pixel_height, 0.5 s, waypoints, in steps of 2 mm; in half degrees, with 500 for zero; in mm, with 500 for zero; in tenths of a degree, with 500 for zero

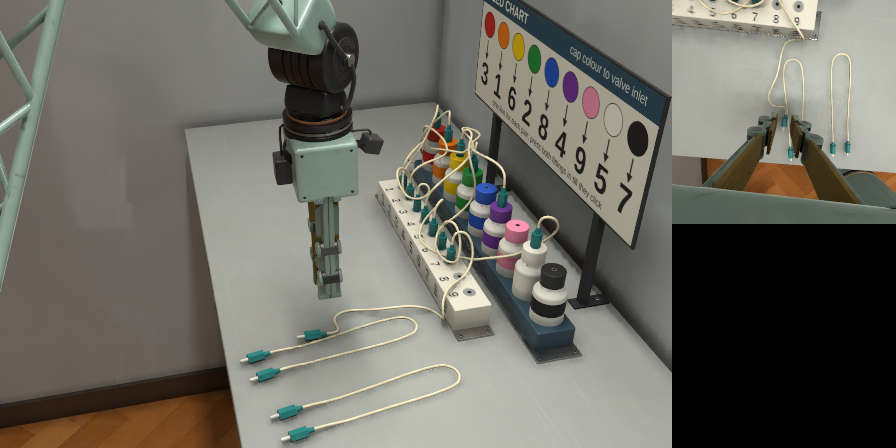R -19 669 909, 3 100 1, 19 0 -98, 26. Base. Camera 1630, 0 54 84, 100 1 0

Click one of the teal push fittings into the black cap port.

R318292468497500519500 B500500500
